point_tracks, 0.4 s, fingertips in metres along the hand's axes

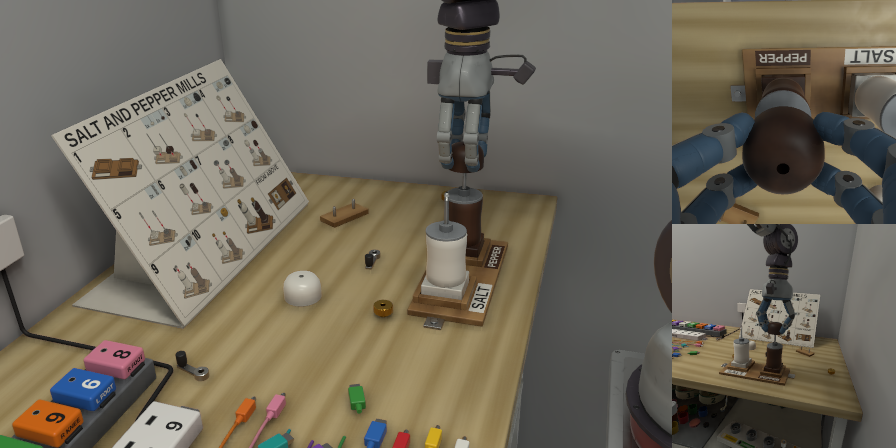R 184 -100 991, 5 90 44, -34 43 -84, 36, tips 19 -25 146, 18 26 146, -18 23 146, -18 -24 146. Base. Camera 1376, -6 -90 -44
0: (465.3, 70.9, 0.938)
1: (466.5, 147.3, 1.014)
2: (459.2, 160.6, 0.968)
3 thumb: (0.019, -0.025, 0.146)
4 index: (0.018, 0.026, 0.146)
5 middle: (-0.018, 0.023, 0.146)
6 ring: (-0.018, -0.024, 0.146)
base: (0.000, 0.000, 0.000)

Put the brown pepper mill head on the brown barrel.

0: (465.3, 75.3, 0.941)
1: (465.5, 152.8, 1.011)
2: (460.2, 162.7, 0.976)
3 thumb: (0.019, -0.010, 0.141)
4 index: (0.020, 0.002, 0.138)
5 middle: (-0.016, 0.003, 0.139)
6 ring: (-0.016, -0.002, 0.138)
